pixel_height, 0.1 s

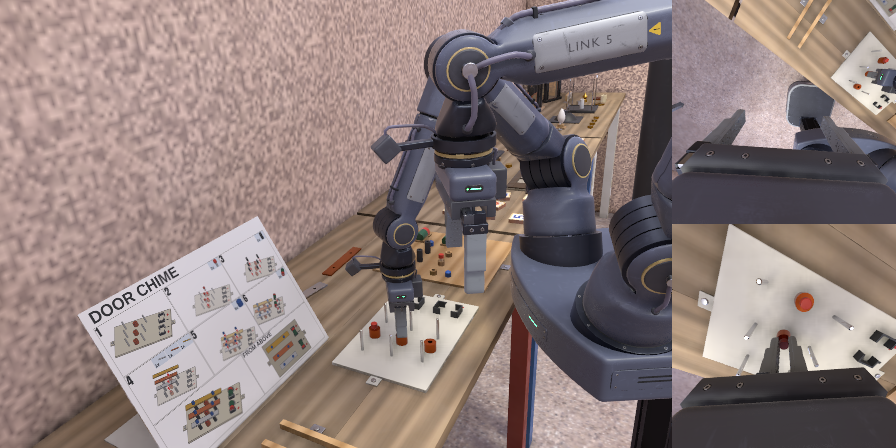R 78 617 924, 1 100 0, 1 0 100, 12. L 127 293 577, 0 100 0, 2 0 100, 110. Base. Camera 651, -3 38 93, 100 9 0

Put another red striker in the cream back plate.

R400328034500500500511 L462257358500500500500 B500500500
